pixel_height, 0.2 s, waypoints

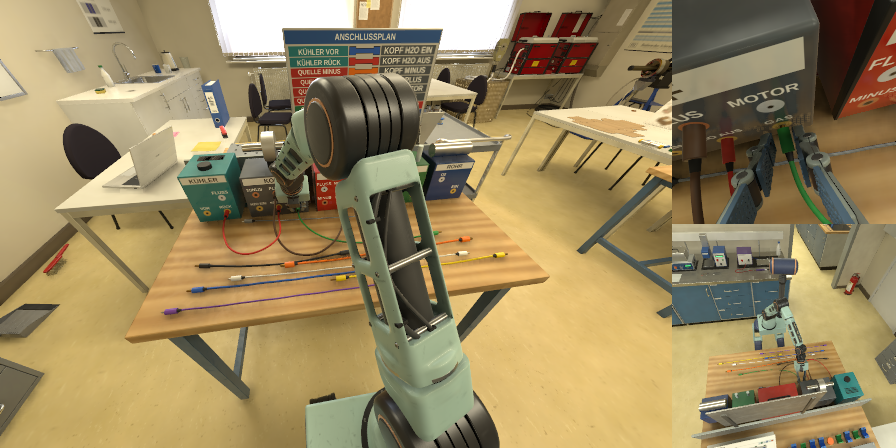R -143 491 658, -9 83 56, 99 0 15, 24. Base. Head -9 41. Camera 546, 0 66 75, 100 0 0

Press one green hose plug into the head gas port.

R296206054500500500500 B500500500 E501500
